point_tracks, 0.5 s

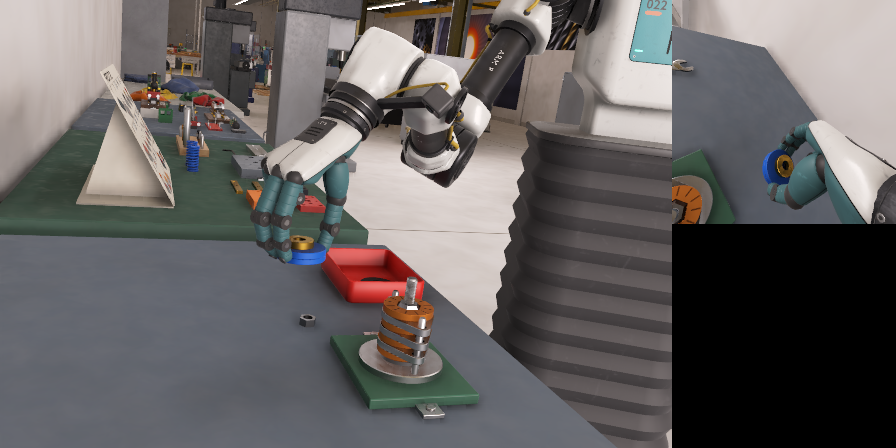R -37 22 681, -12 96 25, -73 8 -68, 46, tips 14 15 124, 24 75 125, 6 76 126, -10 42 56, -22 42 51. Base. Camera 333, 11 -96 -25
0: (313.5, 132.6, 0.651)
1: (323.2, 240.2, 0.703)
2: (276.6, 246.6, 0.658)
3: (0.014, 0.015, 0.124)
4: (0.024, 0.075, 0.125)
5: (0.006, 0.076, 0.126)
6: (-0.010, 0.042, 0.056)
7: (-0.022, 0.042, 0.051)
base: (0.000, 0.000, 0.000)

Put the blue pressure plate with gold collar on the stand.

0: (399.9, 124.4, 0.647)
1: (399.8, 233.5, 0.695)
2: (367.9, 238.7, 0.660)
3: (0.016, 0.034, 0.121)
4: (0.023, 0.066, 0.124)
5: (0.006, 0.066, 0.123)
6: (-0.010, 0.043, 0.056)
